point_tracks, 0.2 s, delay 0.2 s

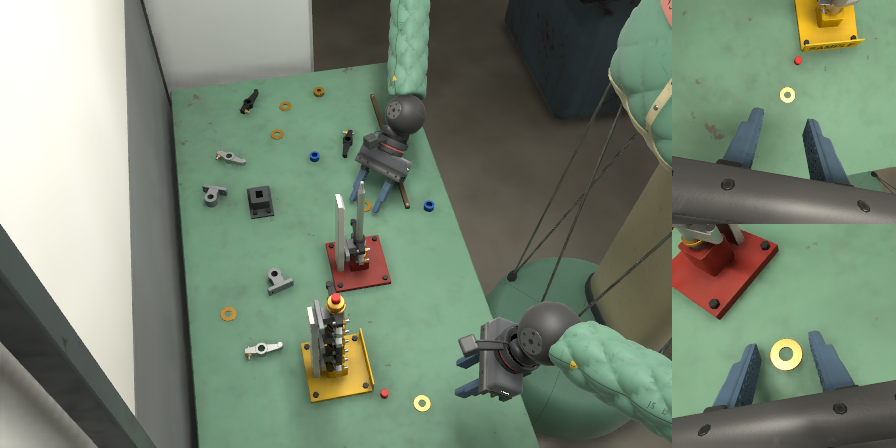R 66 -50 1510, -40 89 22, -83 -46 32, 48. L 208 247 1099, -42 46 78, 15 -81 57, 40. Base. Camera 1981, 0 -58 -82
0: (387.3, 151.1, 1.484)
1: (377.6, 207.2, 1.499)
2: (351.7, 193.6, 1.521)
10: (509.9, 352.7, 1.005)
11: (464.4, 359.0, 1.116)
12: (462.8, 393.8, 1.082)
base: (0.000, 0.000, 0.000)

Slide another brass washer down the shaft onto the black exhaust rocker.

0: (386.9, 151.3, 1.483)
1: (372.7, 205.0, 1.503)
2: (355.9, 196.2, 1.517)
10: (509.8, 352.9, 1.005)
11: (464.3, 359.1, 1.116)
12: (462.7, 393.9, 1.082)
